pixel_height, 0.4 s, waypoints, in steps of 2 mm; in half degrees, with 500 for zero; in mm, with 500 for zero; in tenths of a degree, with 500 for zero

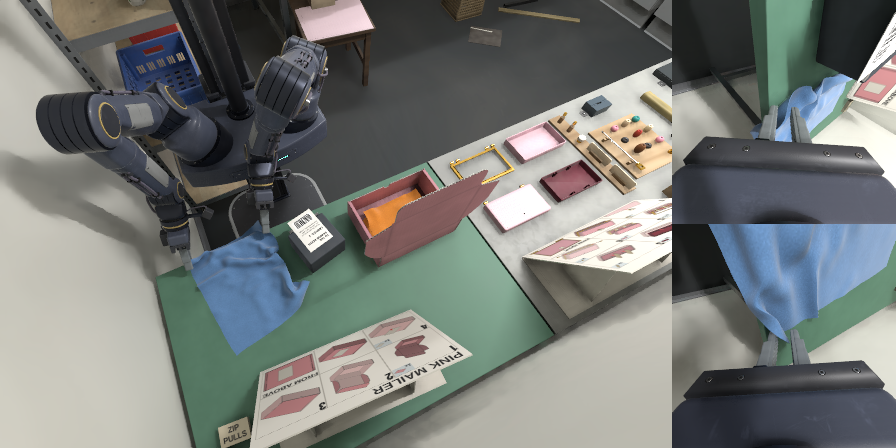R -448 908 340, 2 83 -56, 38 -52 -76, 18. L -238 908 449, -1 71 -71, 31 -67 -67, 18. Base. Camera 1754, -3 89 45, 100 3 0

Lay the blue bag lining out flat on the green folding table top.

R188260420500500500491 L264226419500500500487 B500500500
